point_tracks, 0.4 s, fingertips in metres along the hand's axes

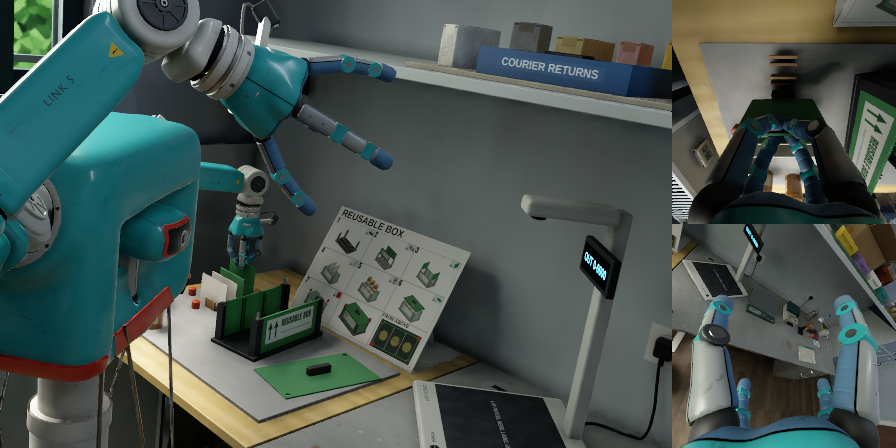R 8 -80 713, 75 40 52, 41 32 -85, 126, tips 0 -73 123, 72 0 123, 0 72 123, -72 0 123. L -235 99 1907, -12 96 25, 99 13 0, 1, tips 0 7 123, 8 0 123, 0 -8 122, -8 0 123. Base. Camera 730, 12 -96 -26
0: (240.1, 74.3, 0.651)
1: (313.7, 122.3, 0.775)
2: (379.5, 158.0, 0.651)
3 thumb: (0.000, -0.073, 0.123)
4 index: (0.072, 0.000, 0.123)
5 middle: (0.000, 0.072, 0.123)
6 ring: (-0.072, 0.000, 0.123)
10: (246.4, 216.6, 1.877)
11: (246.2, 262.7, 1.907)
12: (237.9, 261.7, 1.907)
13 thumb: (0.000, 0.007, 0.123)
14 index: (0.008, 0.000, 0.123)
15 middle: (0.000, -0.008, 0.122)
16 ring: (-0.008, 0.000, 0.123)
base: (0.000, 0.000, 0.000)

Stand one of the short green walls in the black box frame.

0: (239.7, 74.4, 0.651)
1: (313.4, 122.3, 0.775)
2: (379.3, 158.0, 0.651)
10: (251.4, 185.4, 1.853)
11: (250.9, 232.6, 1.883)
12: (242.9, 231.6, 1.883)
13 thumb: (0.000, -0.023, 0.096)
14 index: (-0.030, 0.000, 0.080)
15 middle: (0.000, 0.031, 0.080)
16 ring: (0.033, 0.000, 0.079)
